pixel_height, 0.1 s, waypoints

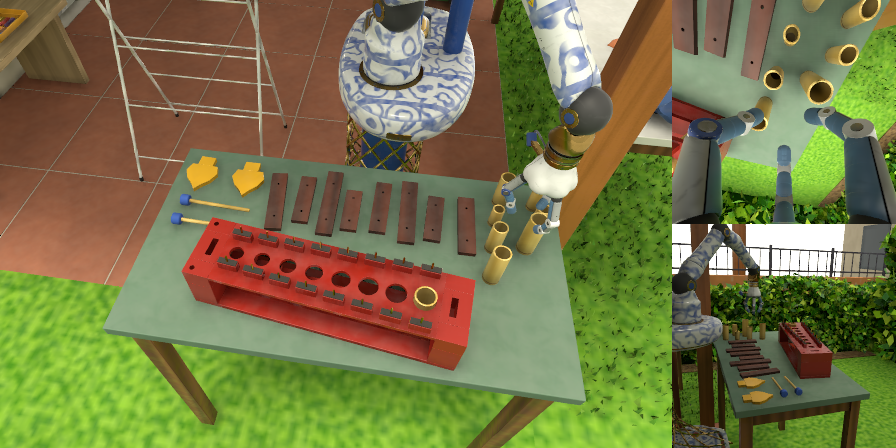R 384 726 585, -1 100 0, 94 1 -34, 53, tips 0 -35 146, 30 17 146, -30 18 147. Base. Camera 901, 0 79 61, 100 0 0

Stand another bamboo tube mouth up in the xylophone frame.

R545207153500501499499t500501500i500500500m500499500 B500500500
